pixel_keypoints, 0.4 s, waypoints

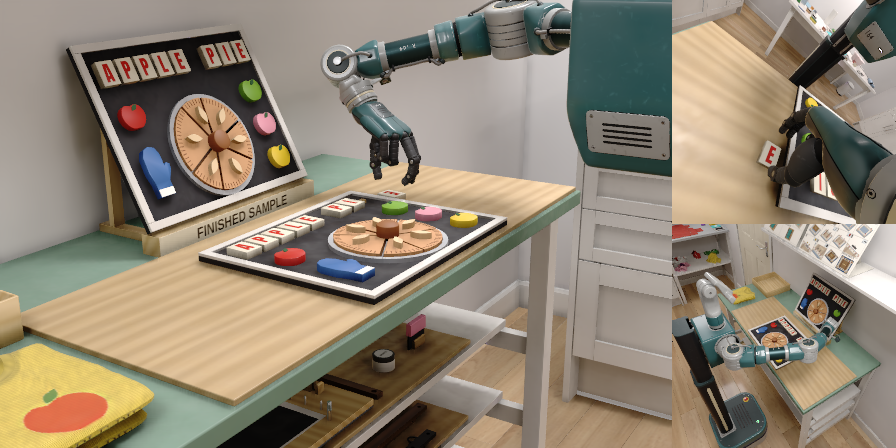R 106 -91 1664, 4 96 27, 75 15 -65, 54, tips 15 12 124, 24 81 126, 6 81 125, -10 40 66, -21 39 59. Base. Camera 480, -2 -95 -30

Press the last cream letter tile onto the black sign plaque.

R552341503538433505572441503t500499500i500500500r500500500l500500500 B500500500
